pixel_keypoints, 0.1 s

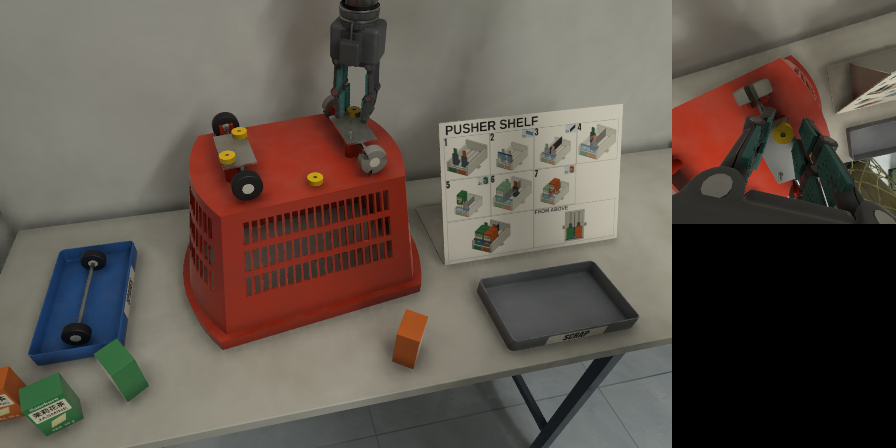R 34 -213 827, -1 73 69, 94 24 -24, 34. Base. Camera 746, 1 -73 -68

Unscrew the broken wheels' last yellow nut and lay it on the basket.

R521222499505315505530328494 B500500500
